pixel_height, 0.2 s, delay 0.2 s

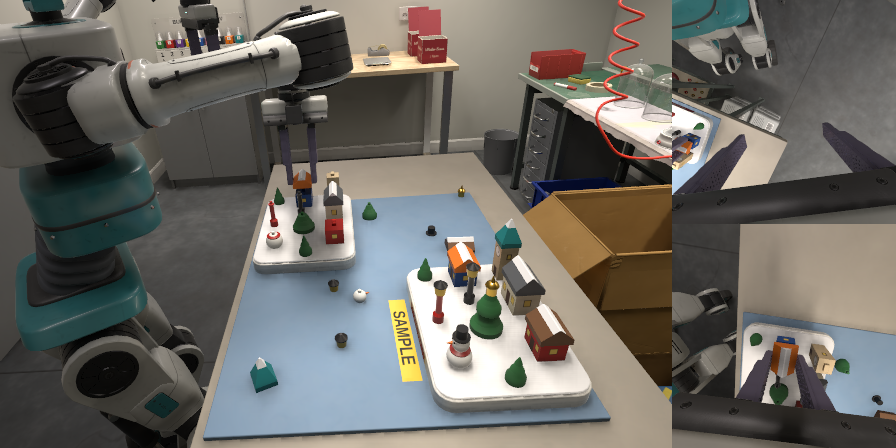R -97 377 843, 0 99 -12, 100 0 1, 39. L -325 209 1092, 0 100 0, -55 0 83, 128. Base. Camera 473, -3 51 86, 100 6 0

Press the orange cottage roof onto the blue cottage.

R301179090500500500490 L210078264 B500500500
